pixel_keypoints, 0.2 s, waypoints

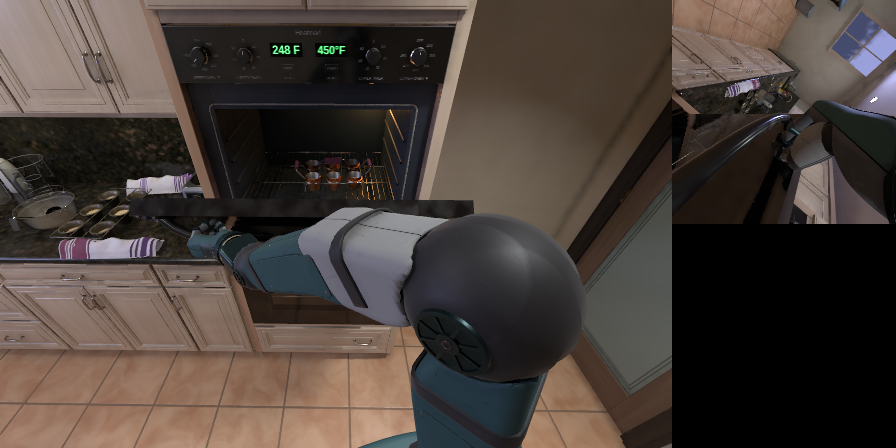R -264 6 643, -15 -47 87, -98 21 -6, 0, tips 13 44 122, 22 50 126, 4 52 126. Base. Head -15 38. Camera 945, 0 -78 -62

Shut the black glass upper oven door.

R373505515392465512383468514t501500500i500499500m500497499 B500500500
